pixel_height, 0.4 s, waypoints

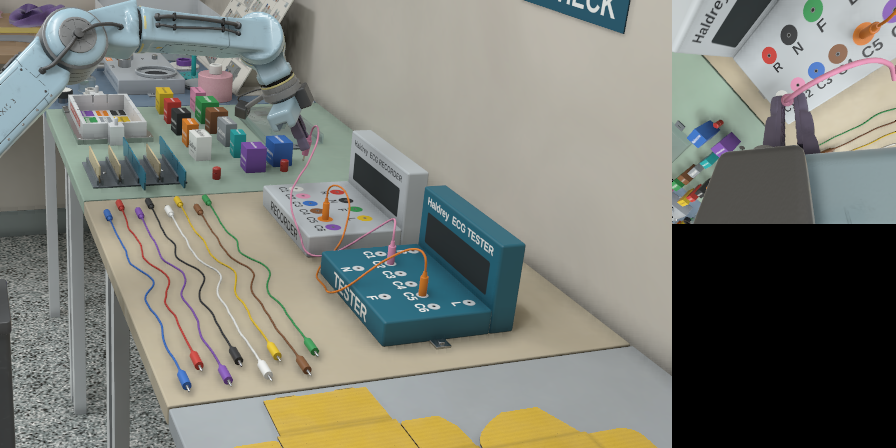R -17 514 1695, 45 89 5, -12 12 -98, 10. Base. Camera 659, 3 37 93, 100 -8 0

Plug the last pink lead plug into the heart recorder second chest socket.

R298164097486486479490 B500500500
